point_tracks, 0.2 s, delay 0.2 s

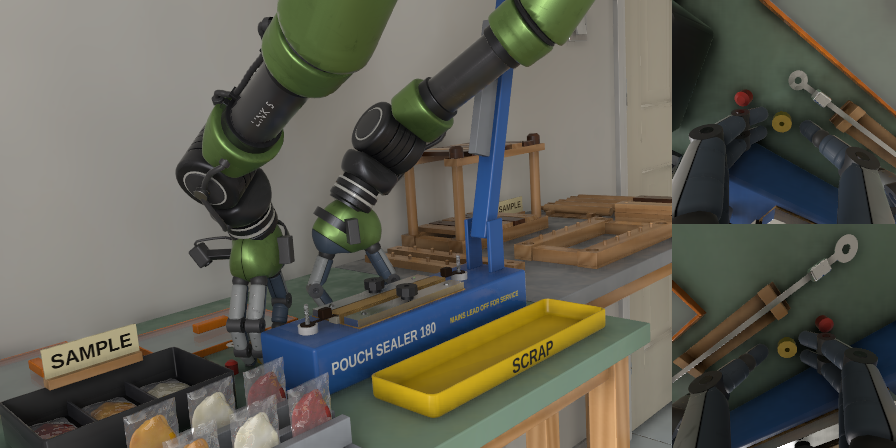R 28 119 928, 13 98 14, 97 -15 18, 34, tips 0 -26 145, 12 25 147, -12 25 146. L -81 146 831, 8 99 14, 32 -16 93, 35, tips 0 26 145, 12 -26 147, -12 -26 147. Base. Camera 292, -9 -98 -17
0: (345.2, 224.1, 0.910)
1: (336.7, 316.2, 0.923)
2: (375.9, 309.2, 0.932)
3: (0.000, -0.026, 0.145)
4: (0.012, 0.025, 0.147)
5: (-0.012, 0.025, 0.146)
10: (257.4, 246.3, 0.814)
11: (275.8, 338.2, 0.857)
12: (256.8, 353.0, 0.805)
13: (0.000, 0.026, 0.145)
14: (0.012, -0.026, 0.147)
15: (-0.012, -0.026, 0.147)
base: (0.000, 0.000, 0.000)

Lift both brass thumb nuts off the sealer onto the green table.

0: (342.7, 205.3, 0.906)
1: (332.0, 298.7, 0.918)
2: (376.3, 290.8, 0.928)
3: (0.000, -0.033, 0.146)
4: (0.012, 0.025, 0.146)
10: (255.8, 229.7, 0.812)
11: (275.5, 321.9, 0.857)
12: (253.8, 337.5, 0.799)
13: (0.000, 0.034, 0.146)
15: (-0.012, -0.025, 0.147)
